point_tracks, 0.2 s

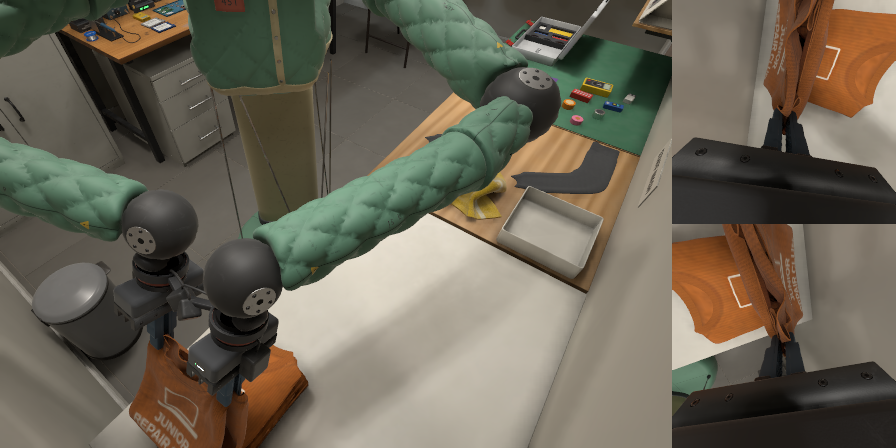R -268 174 589, -23 83 50, -54 32 -77, 7. L -149 234 533, -22 84 50, 54 -32 78, 7. Base. Camera 1586, 0 -64 -77
0: (160.7, 276.5, 0.528)
1: (168.7, 331.2, 0.599)
2: (153.1, 340.8, 0.578)
10: (236.3, 331.0, 0.473)
11: (235.3, 384.5, 0.543)
12: (220.7, 397.2, 0.522)
base: (0.000, 0.000, 0.000)

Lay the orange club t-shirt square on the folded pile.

0: (175.8, 273.1, 0.551)
1: (179.6, 327.4, 0.619)
2: (166.1, 335.6, 0.600)
10: (250.1, 324.4, 0.495)
11: (245.7, 378.0, 0.563)
12: (233.0, 389.0, 0.543)
base: (0.000, 0.000, 0.001)
